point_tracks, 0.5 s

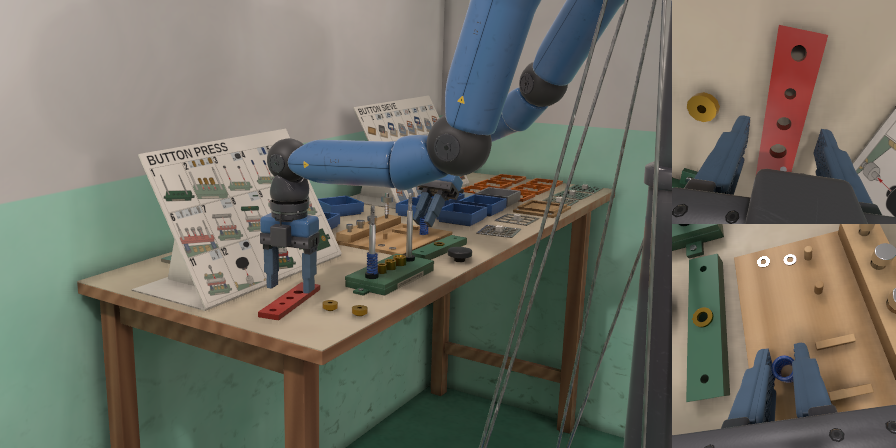R 205 -11 1901, -40 87 -30, -78 -15 60, 20. L -82 106 1470, 0 97 24, -92 -9 38, 62. Base. Camera 502, 0 -97 -25
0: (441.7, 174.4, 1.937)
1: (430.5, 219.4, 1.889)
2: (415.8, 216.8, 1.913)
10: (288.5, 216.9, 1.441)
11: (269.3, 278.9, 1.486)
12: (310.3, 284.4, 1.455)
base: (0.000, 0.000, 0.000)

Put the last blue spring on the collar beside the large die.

0: (441.6, 164.2, 1.913)
1: (428.2, 209.2, 1.868)
2: (417.2, 207.4, 1.887)
10: (288.5, 216.9, 1.441)
11: (269.2, 278.9, 1.486)
12: (310.2, 284.3, 1.455)
